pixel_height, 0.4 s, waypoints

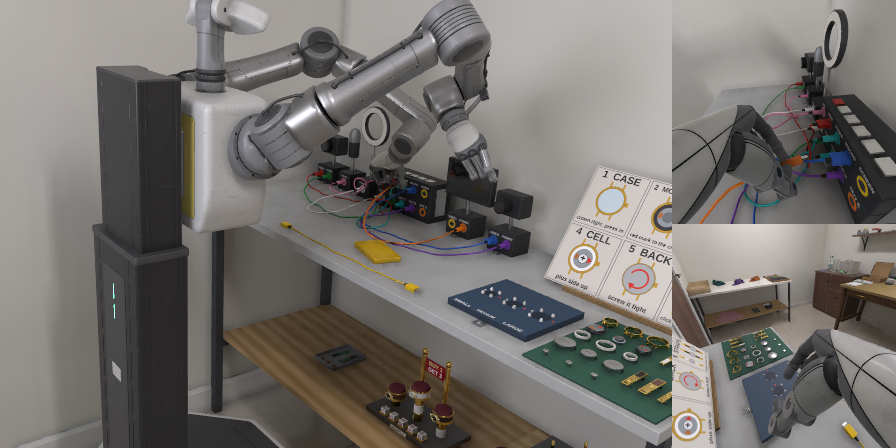R 377 400 1561, 58 81 -7, -13 1 -99, 16, tips 16 28 122, 18 74 123, 7 47 80, -11 43 72. L 194 536 1956, 30 87 39, 79 1 -62, 0, tips 18 -40 122, 19 -61 123, 7 -48 67, -11 -47 60. Base. Camera 655, 2 32 95, 100 -6 0

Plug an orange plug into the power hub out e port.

R493178255500500500499t500500500i500499500m500500500r500500500 L402207053498522501500t506468481i506528479m500500500r500500500 B500500500
